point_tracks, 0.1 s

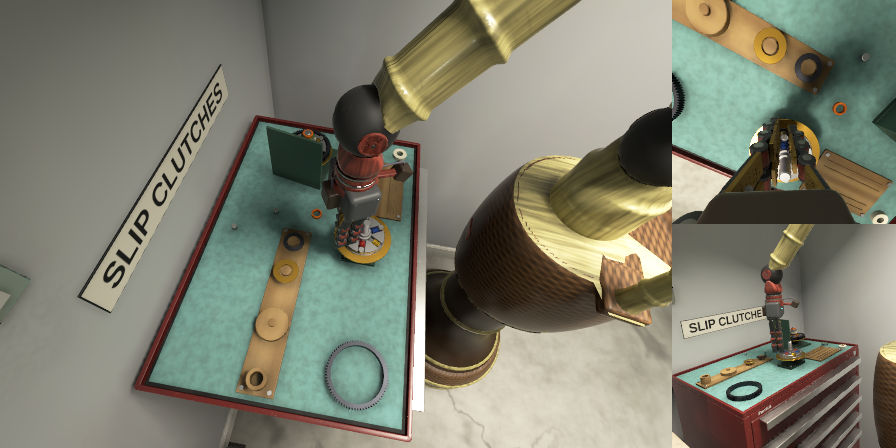R 15 20 614, -8 52 85, -35 -82 46, 11. Camera 609, 8 -51 -85
0: (349.9, 197.3, 0.512)
1: (345.3, 239.9, 0.607)
2: (339.7, 226.9, 0.621)

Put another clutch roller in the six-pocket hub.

0: (349.8, 197.8, 0.513)
1: (346.8, 243.5, 0.604)
2: (338.3, 224.1, 0.625)
